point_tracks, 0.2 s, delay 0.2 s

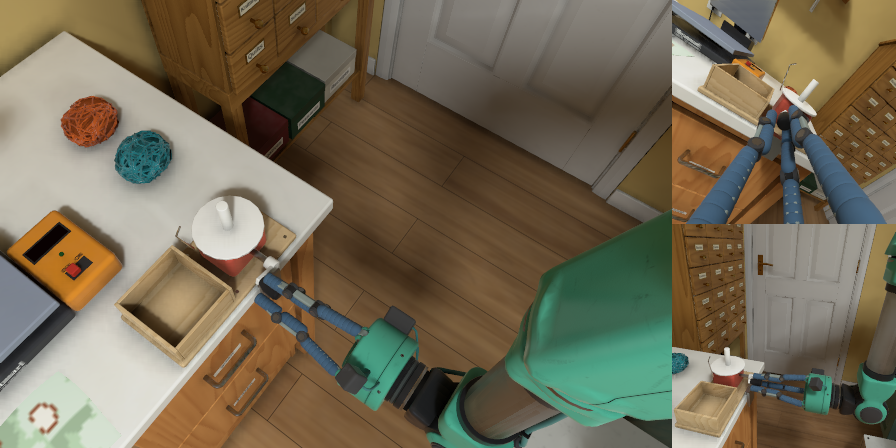R -84 88 742, -81 -52 26, 14 -61 -78, 23. Camera 1517, 3 -48 -88
0: (345.8, 340.6, 0.711)
1: (271.4, 297.4, 0.759)
2: (273.0, 280.6, 0.726)

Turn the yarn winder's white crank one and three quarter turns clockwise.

0: (359.2, 317.6, 0.703)
1: (283.0, 275.3, 0.751)
2: (285.3, 257.5, 0.718)
